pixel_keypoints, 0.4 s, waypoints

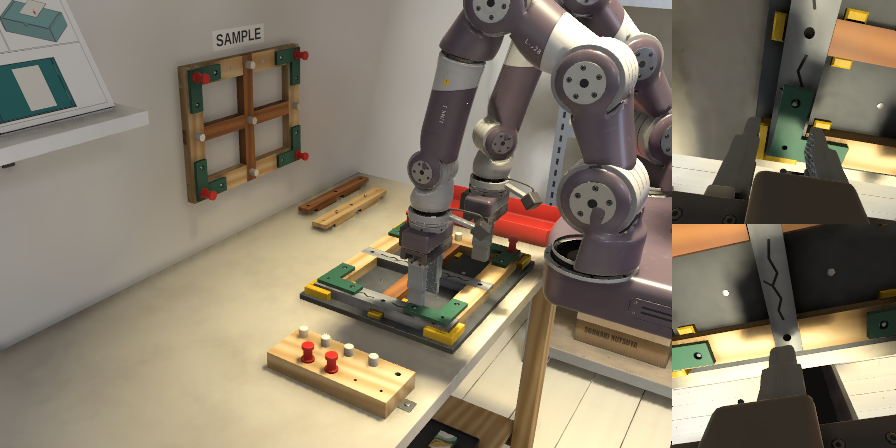R 270 54 1278, -3 92 40, 56 -32 76, 0. L 150 115 1174, -2 92 39, 57 -31 76, 41. Base. Camera 647, 2 -91 -40

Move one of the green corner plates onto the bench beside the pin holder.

R650453500 L593502504596587504580608504 B500500500
